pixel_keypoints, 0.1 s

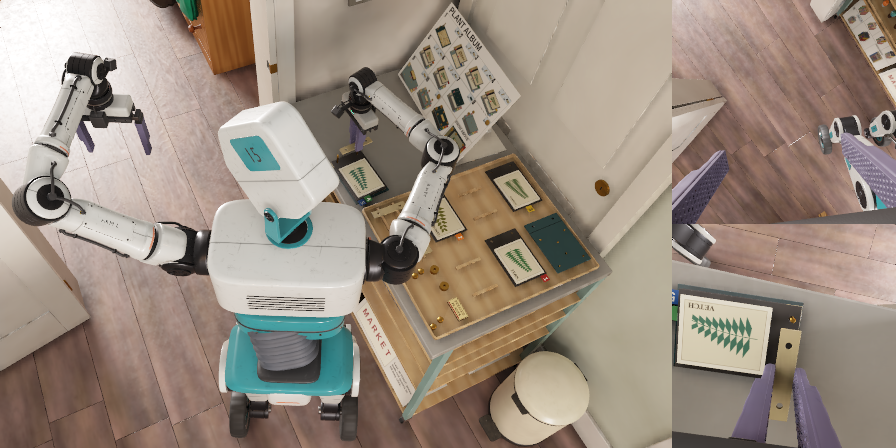R 62 -245 1803, -4 52 85, -49 -76 43, 21. L -530 -188 1452, -4 52 85, 100 4 3, 128. Base. Camera 1476, 4 -52 -85

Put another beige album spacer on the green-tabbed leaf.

R521340499520384501516373498 L270335500
